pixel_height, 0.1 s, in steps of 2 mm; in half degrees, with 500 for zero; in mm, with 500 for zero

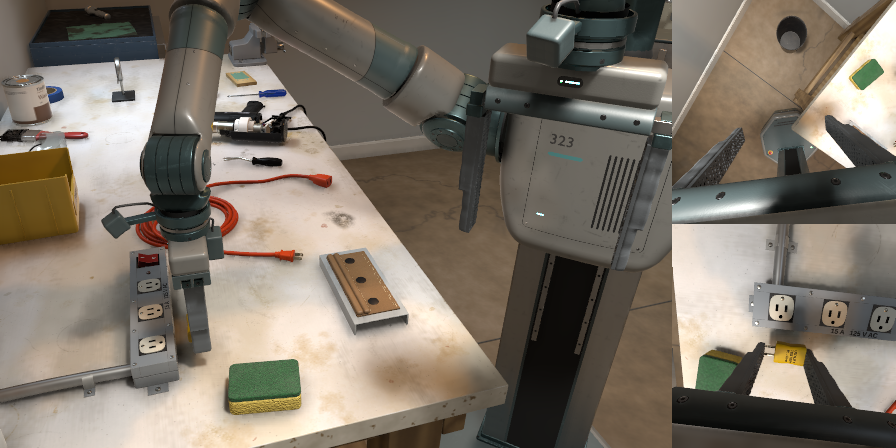R -194 563 657, 0 100 0, -26 0 97, 60. L 195 287 470, 0 100 0, -88 0 47, 128. Camera 1510, 0 51 86, 100 -1 0

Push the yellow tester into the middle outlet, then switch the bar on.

R217310478500479500496 L540233611500500500500
